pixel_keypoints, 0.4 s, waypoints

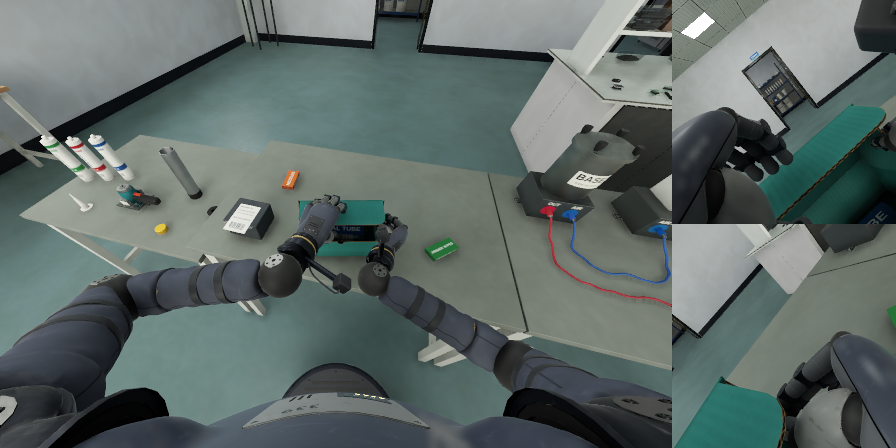R 135 -22 653, -25 -59 77, 97 -16 20, 0, tips 14 40 124, 17 51 124, 4 53 125, -13 52 121, -27 50 110. L 2 -5 558, 26 1 97, -31 95 7, 46, tips 15 -16 124, 21 -78 125, 4 -78 125, -13 -78 121, -28 -80 110. Base. Head 0 52. Camera 641, 0 -62 -78

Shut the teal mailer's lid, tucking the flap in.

R565529505542490506548488506t507533483i503485493m501490495r501495498l500500500 L492503550501520539509485539t500500500i500500500m500500500r500500500l500500500 B500500500 E500499
